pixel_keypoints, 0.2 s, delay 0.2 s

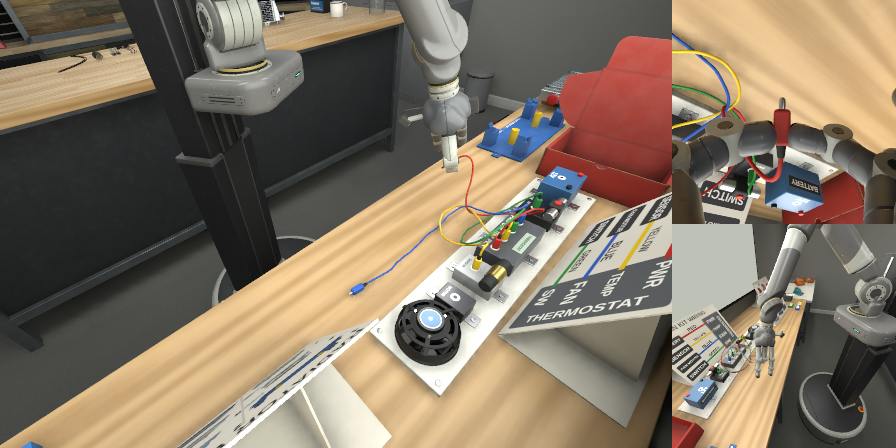R 284 -150 766, 32 71 63, 21 -70 68, 7, tips 0 -18 157, 30 95 176, 0 13 159, -30 102 174. Base. Camera 1356, -5 -74 -67

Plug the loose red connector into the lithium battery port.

R618327519630394511630388504t500508496i500500500m500486493r500498501 B500500500
